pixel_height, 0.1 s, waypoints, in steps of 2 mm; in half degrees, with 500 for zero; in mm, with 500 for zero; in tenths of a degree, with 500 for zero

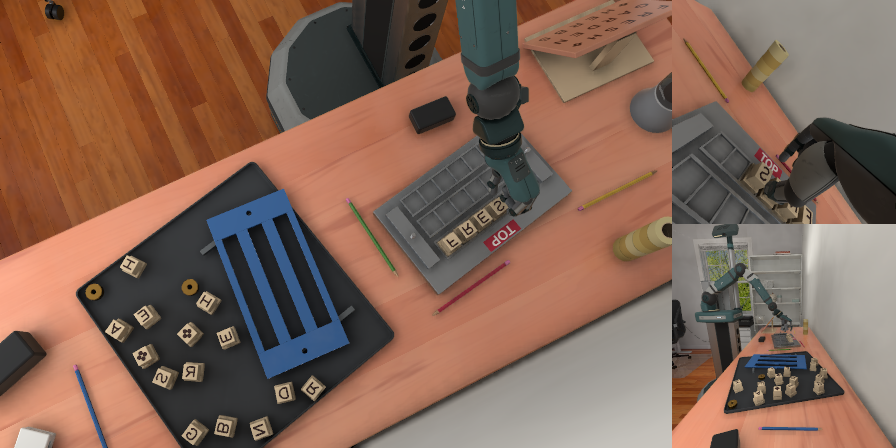R 296 1007 299, -8 99 -11, 59 -4 -81, 19, tips 15 23 124, 15 71 125, 6 43 73. Base. Camera 1849, 0 97 24, 100 0 0

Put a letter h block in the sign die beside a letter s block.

R473212451503520497499t500500500i500500500m500500500 B499500500
